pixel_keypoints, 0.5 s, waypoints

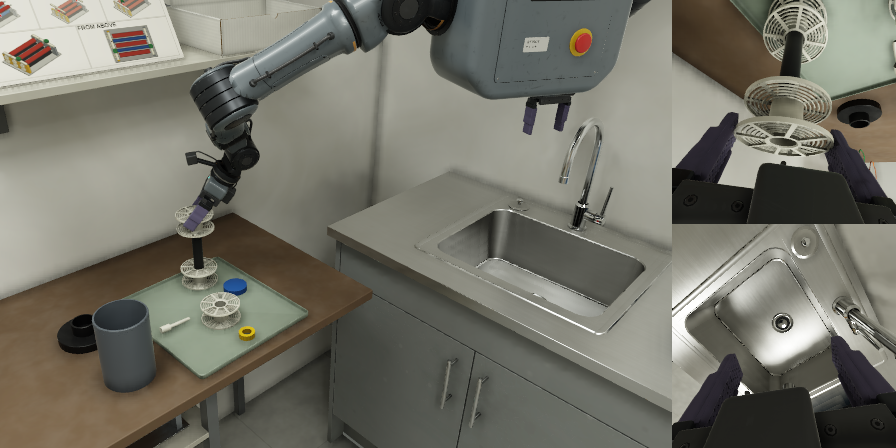R 566 -263 1630, -4 88 47, 93 -14 34, 94. L -346 -22 1467, -61 70 37, 2 48 -88, 91. Base. Camera 888, 4 -88 -47

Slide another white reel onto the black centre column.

L386461518357528520364498515
